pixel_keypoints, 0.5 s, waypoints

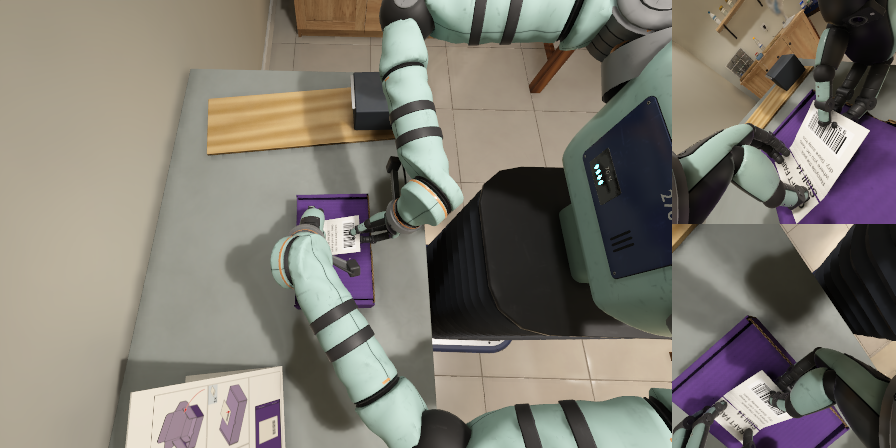R 41 19 666, -86 24 45, 50 33 80, 0, tips 13 33 104, 19 41 105, 4 42 105. L -39 22 677, -1 34 94, 2 94 -34, 42, tips 13 -12 105, 18 -66 105, 4 -66 105. Base. Camera 1533, 0 -33 -94

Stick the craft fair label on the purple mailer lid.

R577491495516508492522515499t500496500i499503501m500503500 L477485510480541507480493510t500500499i500500500m500498500 B500500500
